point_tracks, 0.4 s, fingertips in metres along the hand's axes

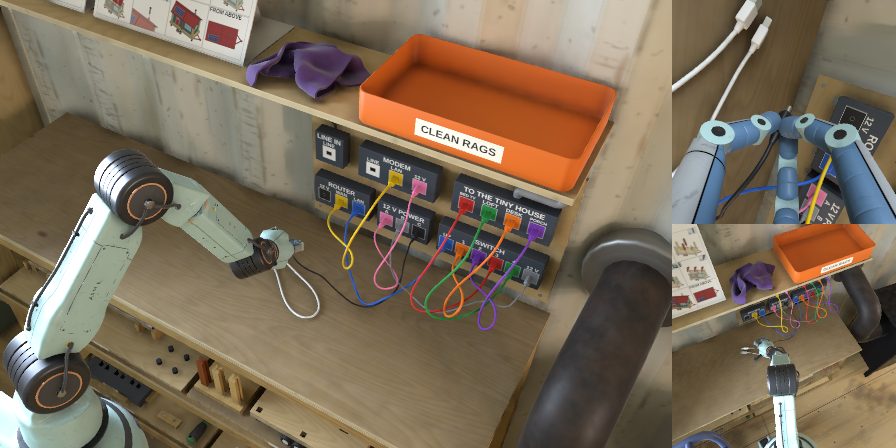R -119 49 1649, 23 -9 97, 52 -83 -20, 3, tips 0 -12 146, 3 2 143, -8 10 146. Base. Camera 1298, 0 -72 -70
0: (270.1, 249.4, 1.532)
1: (283.7, 247.1, 1.651)
2: (288.4, 239.3, 1.646)
3 thumb: (0.000, -0.012, 0.146)
4 index: (0.003, 0.002, 0.143)
5 middle: (-0.008, 0.010, 0.146)
base: (0.000, 0.000, 0.000)

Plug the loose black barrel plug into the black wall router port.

0: (263.9, 238.7, 1.554)
1: (290.6, 232.6, 1.661)
2: (294.7, 226.7, 1.652)
3 thumb: (0.000, -0.002, 0.142)
4 index: (-0.003, -0.002, 0.139)
5 middle: (0.001, -0.001, 0.140)
